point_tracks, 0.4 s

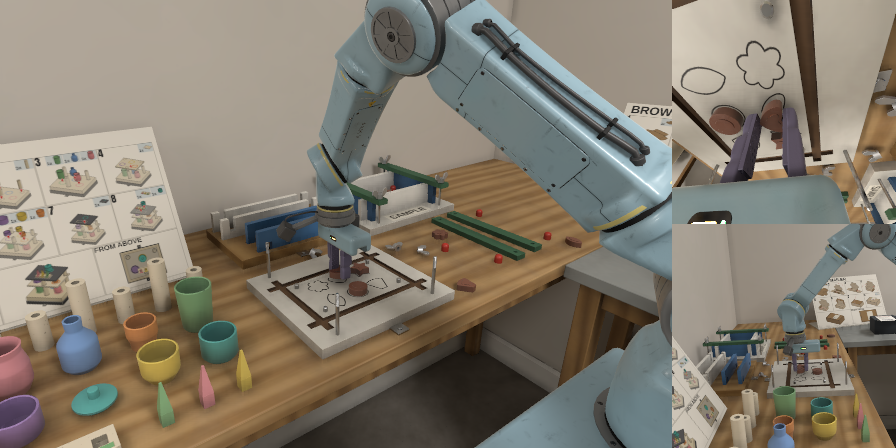R 0 76 872, 1 92 38, -57 -31 76, 24. Camera 1251, -1 -92 -39
0: (334.1, 202.9, 0.826)
1: (341.8, 269.2, 0.855)
2: (327.9, 260.1, 0.889)

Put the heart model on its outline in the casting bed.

0: (333.9, 206.6, 0.830)
1: (340.9, 272.2, 0.860)
2: (328.3, 263.5, 0.892)
